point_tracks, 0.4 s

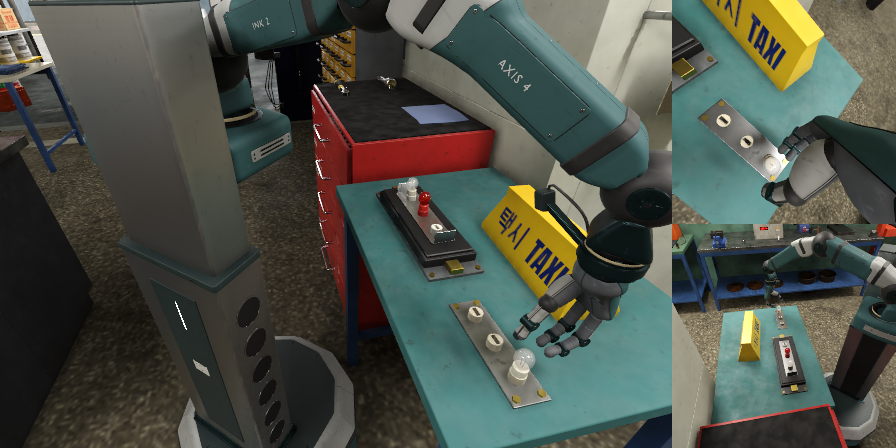R 274 155 487, -57 74 35, 79 39 46, 46, tips 15 16 125, 21 77 125, 4 77 125. Base. Camera 499, -3 -83 -56
0: (609.8, 275.9, 0.445)
1: (522.3, 329.9, 0.472)
2: (547.9, 341.8, 0.502)
3: (0.015, 0.016, 0.125)
4: (0.021, 0.077, 0.125)
5: (0.004, 0.077, 0.125)
base: (0.000, 0.000, 0.000)

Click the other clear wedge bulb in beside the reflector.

0: (596.9, 294.5, 0.461)
1: (513.6, 346.3, 0.488)
2: (539.4, 356.9, 0.519)
3: (0.015, 0.017, 0.125)
